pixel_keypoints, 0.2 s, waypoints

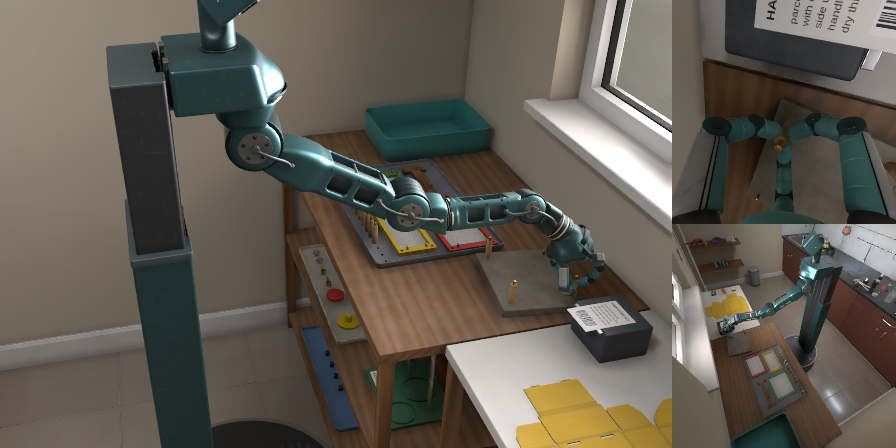R 530 141 1705, 28 83 48, -96 21 19, 10, tips 0 -12 136, 12 7 134, -12 7 134. Base. Camera 1056, 0 -85 -52

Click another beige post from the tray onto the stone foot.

R731538505743602506733604504t500518484i477485479m523485479 B500500500
